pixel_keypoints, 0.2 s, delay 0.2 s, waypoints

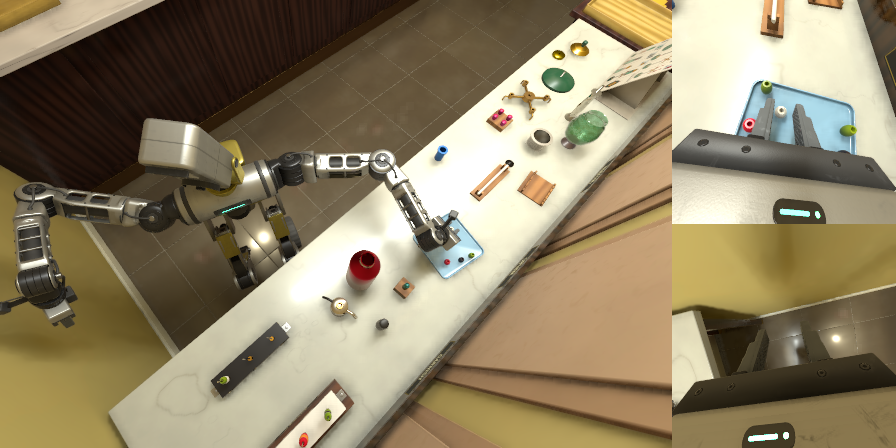R -759 256 877, -34 59 73, -67 -70 26, 45. L 419 13 1129, 62 -18 77, 58 76 -29, 27. Base. Camera 1905, 4 -38 -92

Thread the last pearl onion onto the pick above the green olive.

R216608500 L602514507619511506610496506 B500500500
